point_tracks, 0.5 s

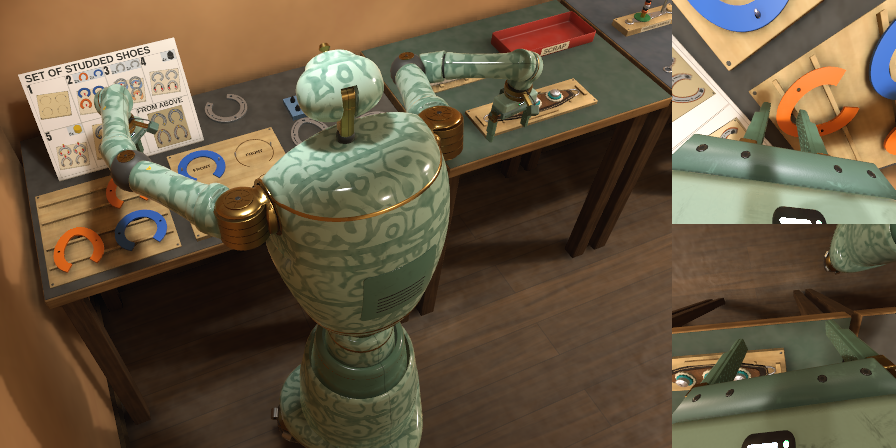R 470 -260 1765, 1 64 77, -86 39 -32, 110. L -549 -171 1770, 3 65 76, -37 72 -59, 37. Base. Camera 1303, -1 -64 -77
0: (515.4, 93.3, 1.673)
1: (524.7, 120.0, 1.786)
2: (487.8, 136.5, 1.745)
10: (122.7, 127.7, 1.679)
11: (129.2, 167.8, 1.753)
12: (140.8, 154.0, 1.787)
base: (0.000, 0.000, 0.000)

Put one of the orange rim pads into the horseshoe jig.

0: (515.5, 93.4, 1.674)
1: (524.8, 120.1, 1.786)
2: (487.9, 136.6, 1.745)
10: (119.5, 130.9, 1.686)
11: (124.5, 170.1, 1.762)
12: (138.2, 157.0, 1.794)
